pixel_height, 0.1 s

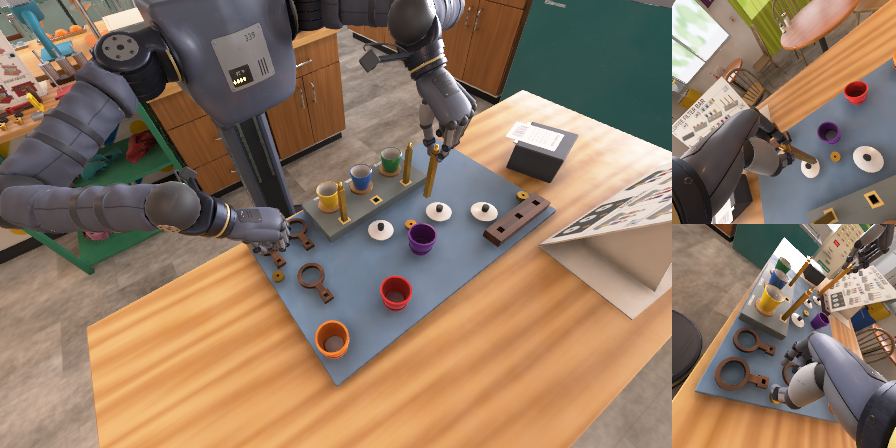R -181 505 360, 1 100 1, 92 -1 40, 20, tips 15 22 124, 15 71 125, 6 43 74, -10 40 66, -21 39 60. L 149 381 461, 1 100 -1, -57 1 82, 0, tips 15 -37 124, 17 -57 125, 7 -45 63, -10 -43 56, -22 -41 51. Base. Camera 589, -8 78 62, 99 10 0

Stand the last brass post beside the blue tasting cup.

R274249065500484499495t500499500i499500500m500501500r500501500l500499500 L407148205501500501500t503474488i504527487m500500500r500500500l501500501 B500500500
